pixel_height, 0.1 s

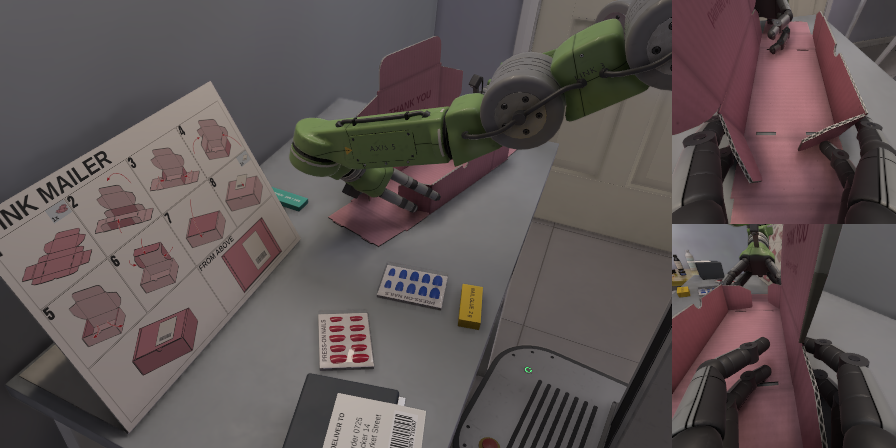R 222 582 1068, -73 30 -61, -65 -5 76, 29, tips 18 -23 147, 18 23 147, -18 23 146, -18 -24 147. L 110 581 887, 55 64 54, 70 0 -71, 126, tips 18 85 142, 18 -68 149, -18 -55 148, -18 52 148. Base. Camera 612, 0 60 80, 100 0 0

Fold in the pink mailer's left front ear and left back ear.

R438146019502500500499t500499501i500500500m500500500r500501502 L393186031500499500500t500516489i499503501m500512501r500496500
